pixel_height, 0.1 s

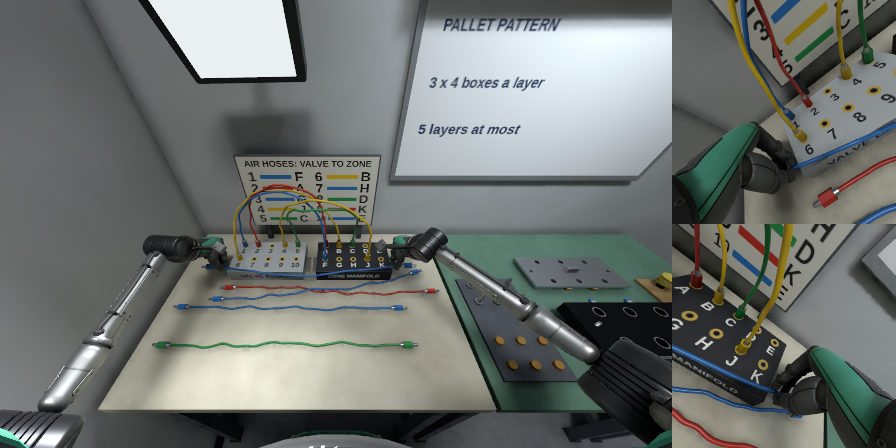R 191 555 456, -1 100 2, 1 -2 100, 1, tips 15 35 126, 25 50 126, 6 53 126, -10 43 56, -22 42 51. L -357 554 449, 1 100 1, 1 1 -100, 1, tips 15 -35 126, 24 -51 126, 6 -53 126, -10 -43 56, -22 -42 51. Base. Head 0 40. Camera 616, 0 65 76, 100 0 0

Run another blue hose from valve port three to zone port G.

R395262061500500500499t502519494i497493497m499492496r500500500l500500500 L221263061500500500499t501485495i498507498m500506497r500500500l501501501 B500500500
